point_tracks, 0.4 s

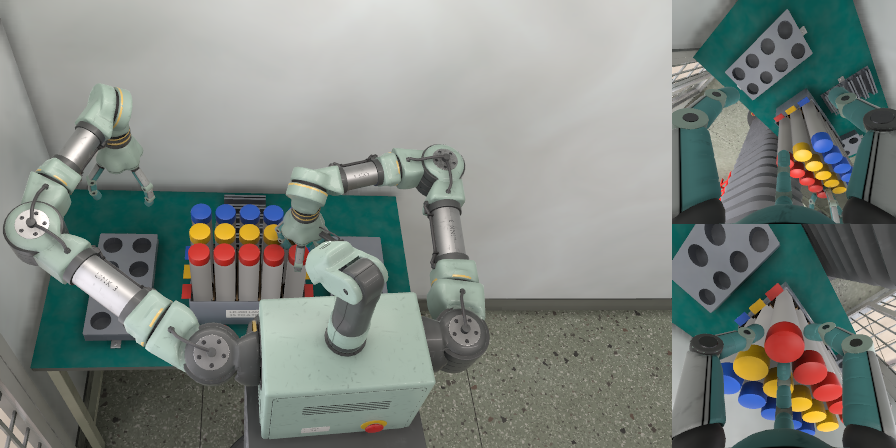R -83 65 1461, -12 59 80, -89 29 -35, 52, tips 0 -34 146, 29 17 146, -30 17 146. L -460 -84 1412, -12 59 80, 6 -80 60, 110, tips 0 63 147, 54 -31 147, -54 -32 147. Base. Camera 2264, 12 -59 -80
0: (303.1, 220.5, 1.365)
1: (313.0, 246.7, 1.474)
2: (284.1, 256.5, 1.449)
3: (0.000, -0.034, 0.146)
4: (0.029, 0.017, 0.146)
5: (-0.030, 0.017, 0.146)
10: (117.5, 147.8, 1.316)
11: (133.0, 163.0, 1.451)
12: (117.8, 208.2, 1.373)
13: (0.000, 0.063, 0.147)
14: (0.054, -0.031, 0.147)
15: (-0.054, -0.032, 0.147)
base: (0.000, 0.000, 0.000)

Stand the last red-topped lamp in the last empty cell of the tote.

0: (324.9, 194.2, 1.351)
1: (340.6, 220.2, 1.466)
2: (296.9, 234.6, 1.428)
3: (0.000, -0.056, 0.146)
4: (0.048, 0.028, 0.146)
5: (-0.049, 0.028, 0.146)
10: (117.3, 147.9, 1.316)
11: (132.8, 163.0, 1.451)
12: (117.6, 208.5, 1.373)
14: (0.055, -0.032, 0.147)
15: (-0.055, -0.032, 0.147)
